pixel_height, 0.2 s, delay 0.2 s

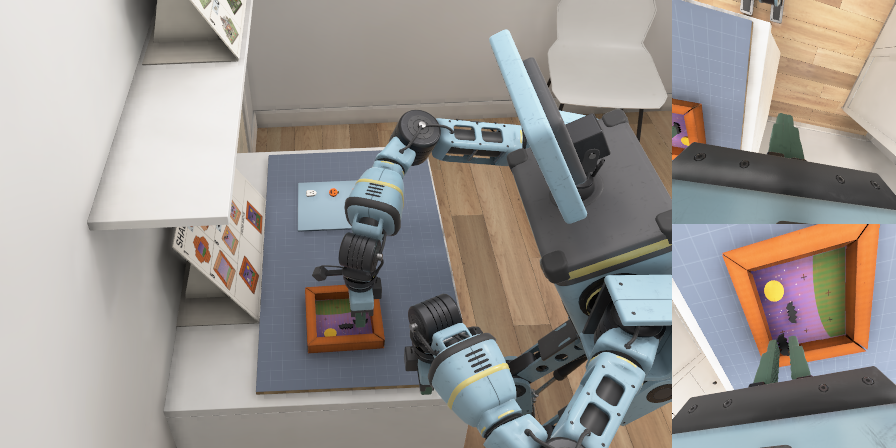R 22 1210 950, 0 100 0, -7 0 100, 15. L 143 1145 730, -1 100 0, 4 0 -100, 0. Base. Camera 1279, -2 70 72, 100 2 0

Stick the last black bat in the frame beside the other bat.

R359322052500500500496 L425386134 B500500500
